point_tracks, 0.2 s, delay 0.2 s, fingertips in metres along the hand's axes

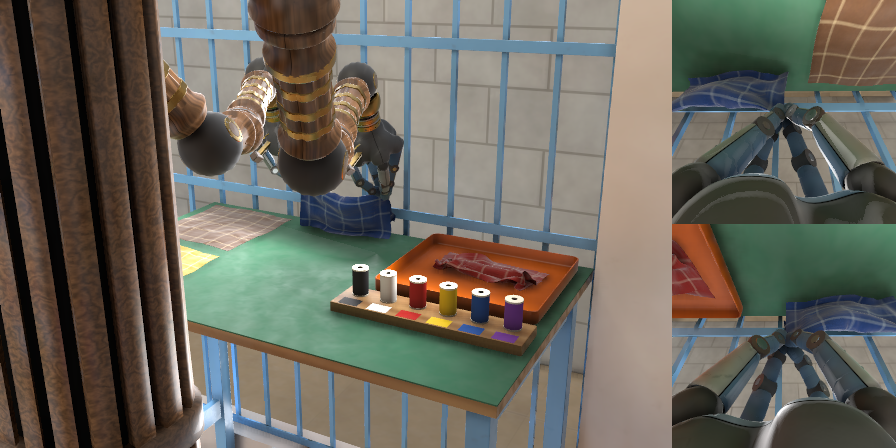R 106 -75 1735, 22 75 63, -28 -57 77, 4, tips 0 -6 181, 6 6 176, 0 18 173, -7 5 182. L -91 -110 1849, 23 74 63, -93 35 -8, 3, tips 0 10 182, 8 0 183, 0 -12 180, -7 0 183. Base. Camera 618, -2 -94 -33
0: (371.9, 146.5, 1.660)
1: (384.0, 192.6, 1.726)
2: (380.5, 186.9, 1.745)
3 thumb: (0.000, -0.006, 0.181)
4 index: (0.006, 0.006, 0.176)
5 middle: (0.000, 0.018, 0.173)
6 ring: (-0.007, 0.005, 0.182)
10: (283.2, 136.0, 1.773)
11: (292.3, 178.6, 1.848)
12: (301.3, 175.3, 1.849)
13 thumb: (0.000, 0.010, 0.182)
14 index: (0.008, 0.000, 0.183)
15 middle: (0.000, -0.012, 0.180)
16 ring: (-0.007, 0.000, 0.183)
base: (0.000, 0.000, 0.000)

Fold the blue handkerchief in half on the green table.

0: (369.4, 157.4, 1.655)
1: (381.4, 202.6, 1.723)
2: (378.4, 197.7, 1.739)
3 thumb: (0.000, 0.024, 0.161)
4 index: (-0.026, 0.000, 0.151)
5 middle: (0.000, -0.001, 0.160)
6 ring: (0.037, 0.000, 0.150)
10: (280.2, 145.8, 1.769)
11: (290.0, 187.8, 1.844)
12: (297.9, 184.8, 1.846)
13 thumb: (0.000, -0.022, 0.159)
14 index: (-0.038, 0.000, 0.150)
15 middle: (0.000, 0.027, 0.150)
16 ring: (0.038, 0.000, 0.149)
